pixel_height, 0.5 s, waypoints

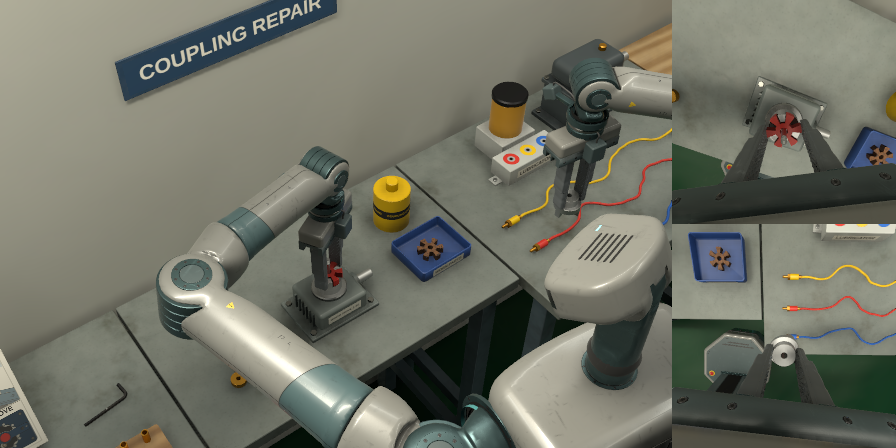R 400 1180 1179, 0 100 0, 89 0 46, 35. L -52 1289 1100, 0 100 0, 42 0 91, 53. Base. Camera 1394, -2 72 69, 100 3 0

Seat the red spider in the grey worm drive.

R568195214500500500465 L327271101500500500490 B500500500
